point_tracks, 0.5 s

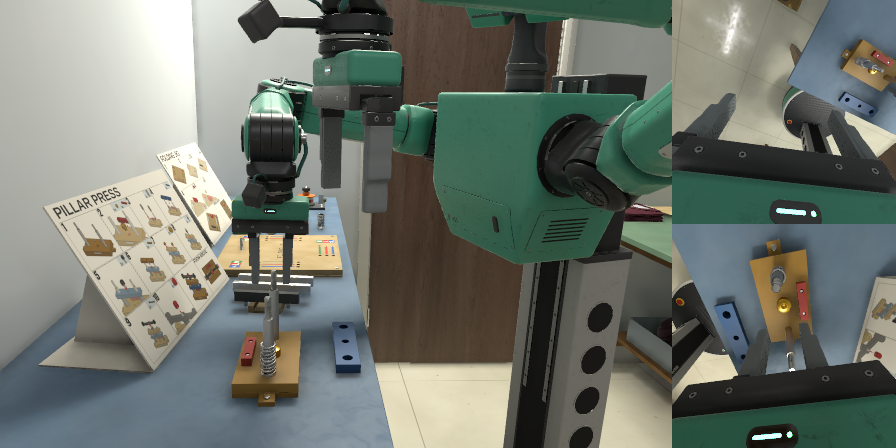R -100 78 781, -3 97 25, -100 -2 -6, 36. L 14 -36 489, -2 97 25, -32 -24 92, 110. Base. Camera 431, 2 -97 -24
0: (270.3, 197.6, 0.751)
1: (288.2, 274.1, 0.783)
2: (251.9, 273.6, 0.780)
10: (352.7, 54.8, 0.460)
11: (328.6, 175.2, 0.549)
12: (375.7, 198.6, 0.430)
base: (0.000, 0.000, 0.000)

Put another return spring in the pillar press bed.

0: (278.9, 168.3, 0.865)
1: (294.6, 236.1, 0.897)
2: (263.0, 235.6, 0.894)
10: (352.6, 54.7, 0.460)
11: (328.5, 175.2, 0.549)
12: (375.5, 198.2, 0.430)
base: (0.000, 0.000, 0.001)
